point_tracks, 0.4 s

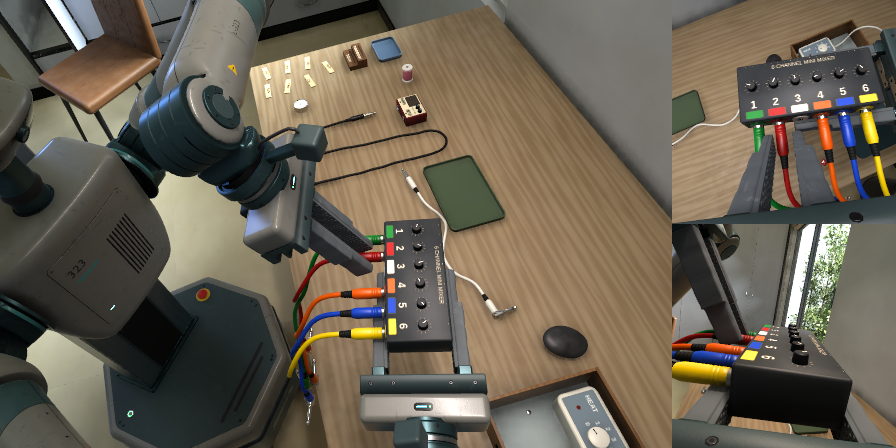R 98 73 582, 4 -82 58, 99 -6 -16, 70. L 29 39 585, 60 48 64, -4 82 -58, 21. Camera 1601, -14 -58 -80
0: (420.9, 381.4, 0.513)
1: (378.2, 284.3, 0.589)
2: (452.4, 281.2, 0.575)
10: (294.7, 205.3, 0.508)
11: (358.5, 268.8, 0.573)
12: (358.9, 240.4, 0.596)

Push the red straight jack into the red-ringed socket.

0: (421.6, 382.4, 0.511)
1: (382.7, 284.5, 0.586)
2: (448.9, 282.1, 0.574)
10: (287.7, 199.5, 0.501)
11: (353.0, 266.2, 0.564)
12: (353.5, 233.9, 0.591)
